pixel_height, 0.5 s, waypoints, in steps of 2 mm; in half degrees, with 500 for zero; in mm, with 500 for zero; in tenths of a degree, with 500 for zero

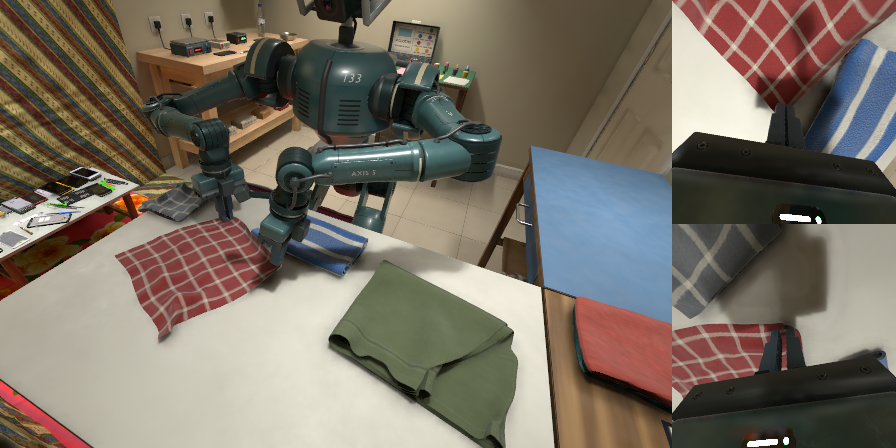R -242 501 639, 4 100 -6, 72 1 70, 8. L -87 466 464, -19 98 0, 34 6 94, 1. Base. Camera 1275, 4 62 78, 100 -7 0

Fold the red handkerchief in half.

R225212391500500499498 L276256405500500500502
